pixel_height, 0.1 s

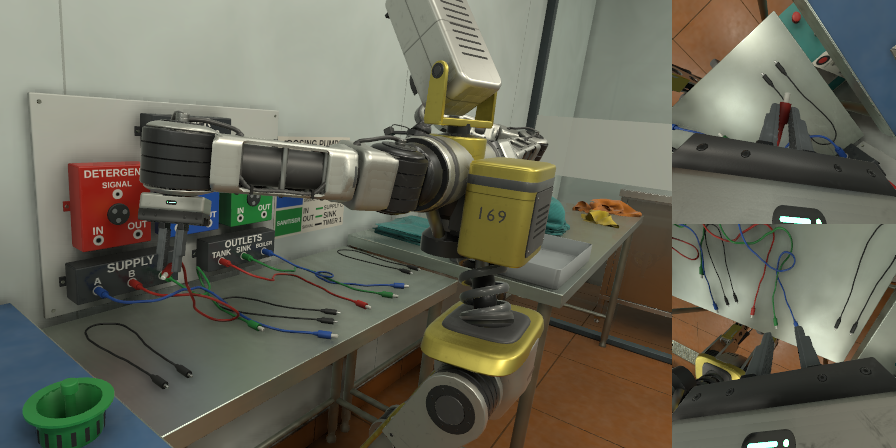R 187 182 1254, -30 93 -21, 16 26 95, 30. L -268 282 765, -1 95 -32, -100 1 3, 14. Base. Camera 460, 2 24 97, 100 -8 0

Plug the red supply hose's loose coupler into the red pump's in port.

R398184279 L156252195517544496486 B500500500
